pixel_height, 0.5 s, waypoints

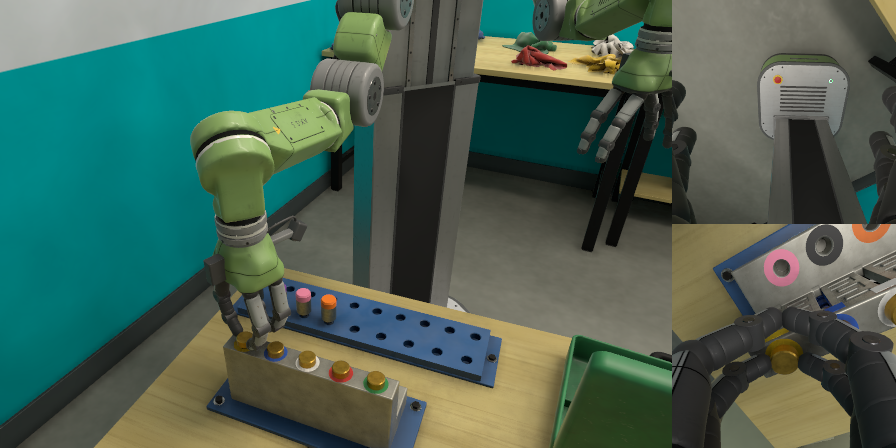R -111 466 507, 1 100 1, 68 0 -73, 0, tips 18 -7 146, 18 6 146, -18 17 146, -18 -17 146. L 476 312 773, 0 100 0, -92 0 -39, 126, tips 18 74 147, 18 -74 147, -18 -74 147, -18 74 147. Base. Camera 595, 0 51 86, 100 1 0

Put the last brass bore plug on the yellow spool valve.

R254319143500500500525t500486501i500515501m500503500r500497500 L626142283500500500500 B500500500
